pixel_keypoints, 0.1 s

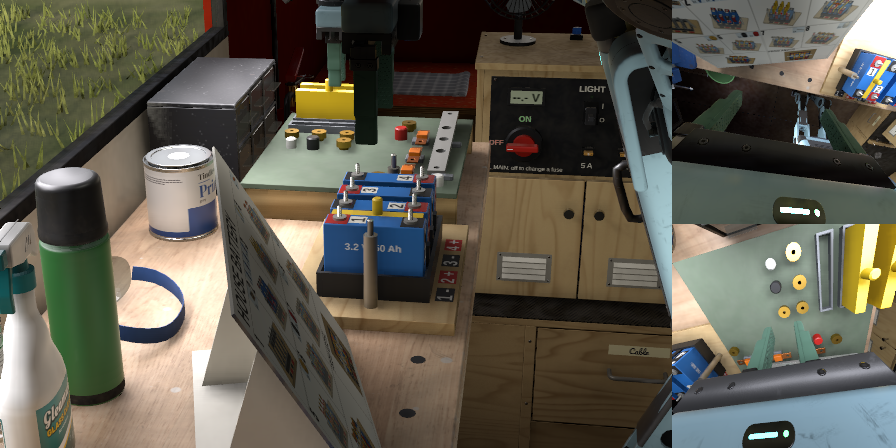R 2 -246 1839, 1 93 38, 17 -37 91, 29. L 39 -110 1102, 2 92 39, 17 -38 91, 110. Base. Camera 669, -2 -92 -39

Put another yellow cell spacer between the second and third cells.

R494160533493269533497258532 L537154500 B500500500
